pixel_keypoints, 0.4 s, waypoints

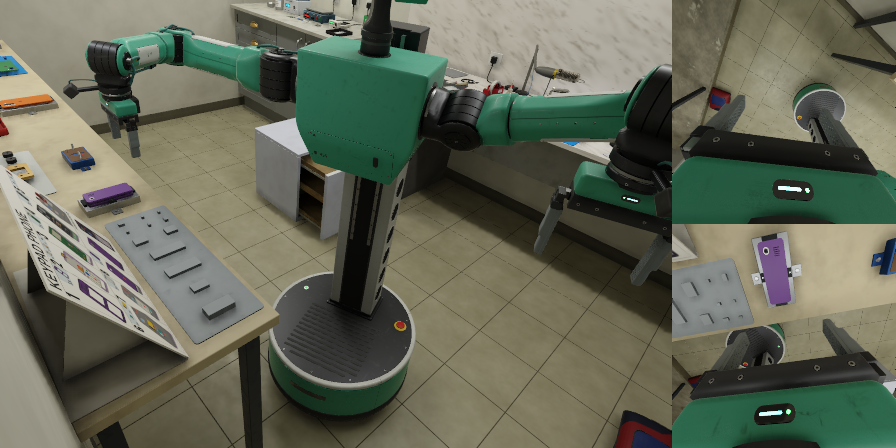R -538 -208 1064, -12 80 59, -68 -50 53, 110. L 336 46 553, -9 81 58, -90 -31 30, 110. Base. Camera 1521, 9 -81 -58

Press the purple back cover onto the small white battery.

done
